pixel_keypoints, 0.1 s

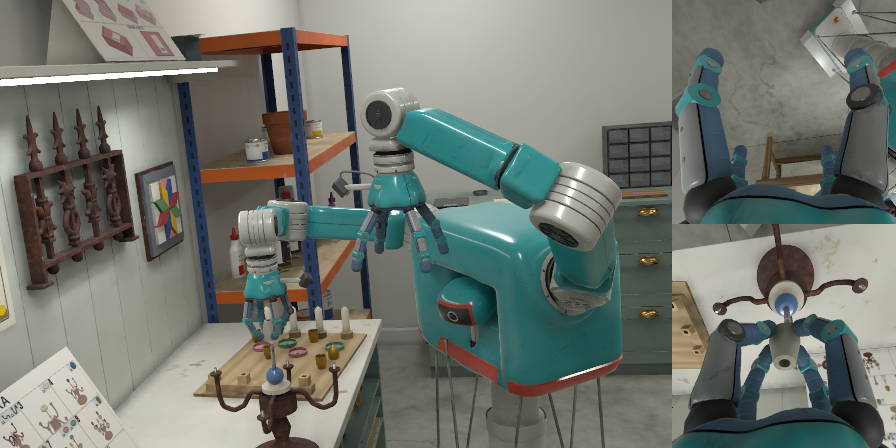R -131 214 1525, 9 98 20, -88 17 -44, 24, tips 0 -18 122, 19 0 122, 0 20 122, -19 0 123. L 97 48 1148, 9 98 20, -39 -15 91, 126, tips 0 73 123, 73 0 123, 0 -73 123, -73 0 123. Base. Camera 774, -9 -98 -20

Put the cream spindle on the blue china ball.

R427576498441660496427666500t500511494i483500492m500483492r517500492 L558428501 B500500500
